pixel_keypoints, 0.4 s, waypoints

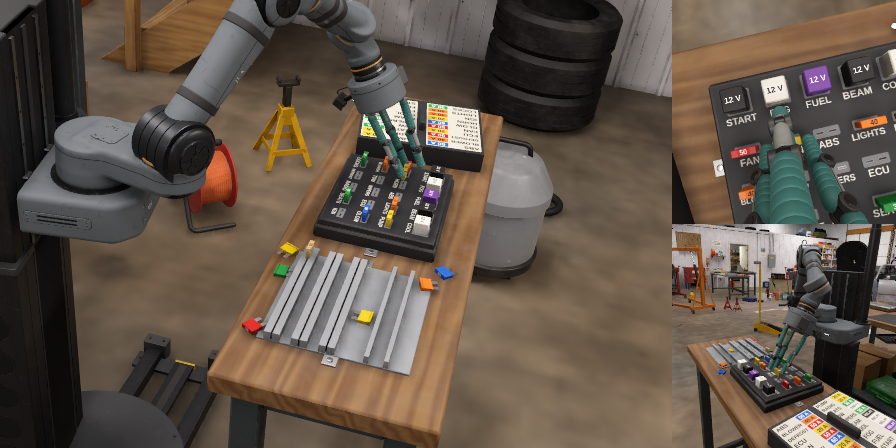R 142 -119 1725, 39 83 41, 24 34 -91, 34. Base. Camera 927, 11 -83 -55

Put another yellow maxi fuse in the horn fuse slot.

R548333502567406499574416504 B500500500
